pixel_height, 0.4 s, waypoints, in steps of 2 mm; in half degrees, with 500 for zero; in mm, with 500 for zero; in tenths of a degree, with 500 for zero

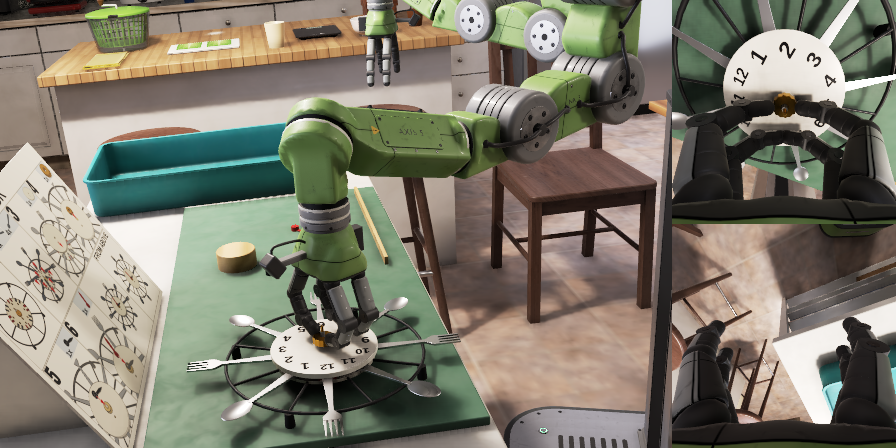R 84 377 1884, 0 100 0, -23 0 -97, 126, tips 18 -74 147, 18 74 147, -18 74 147, -18 -74 147. L -41 493 867, -1 100 0, -59 0 81, 19, tips 19 18 130, 18 -17 131, -18 -6 129, -18 5 130. Base. Camera 1362, -3 37 93, 100 8 0

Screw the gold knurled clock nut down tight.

R383073492i500500500m500500500r500500500 L336343434499604499485t500491496i500514493m500511493r500488493 B500500500
